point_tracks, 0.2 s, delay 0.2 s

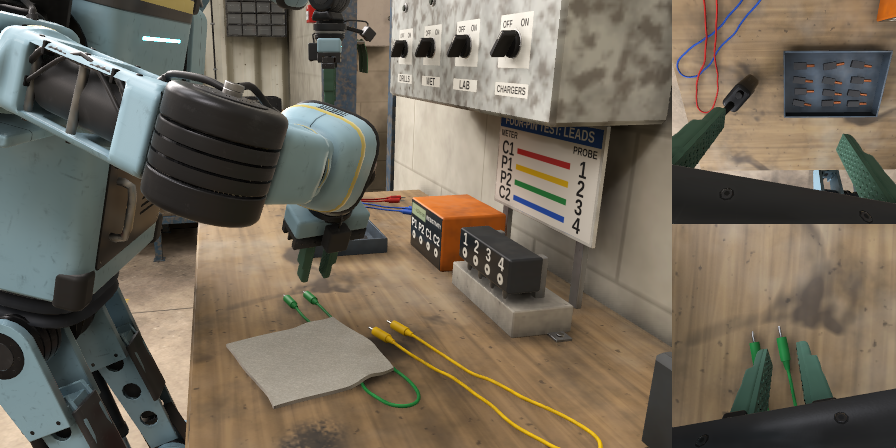R -33 70 861, -19 76 62, 88 -14 45, 25. L -13 -275 1235, 0 96 28, -3 28 -96, 110. Base. Camera 363, 0 -96 -28
0: (328.2, 207.5, 0.787)
1: (299.7, 272.0, 0.851)
2: (326.8, 266.8, 0.871)
10: (328.8, 38.5, 1.201)
11: (328.0, 98.7, 1.172)
12: (330.2, 94.7, 1.297)
base: (0.000, 0.000, 0.000)

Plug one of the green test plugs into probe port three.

0: (326.8, 214.3, 0.791)
1: (298.4, 278.0, 0.854)
2: (325.3, 272.8, 0.875)
10: (328.9, 38.6, 1.201)
11: (328.0, 98.8, 1.173)
12: (330.2, 94.7, 1.297)
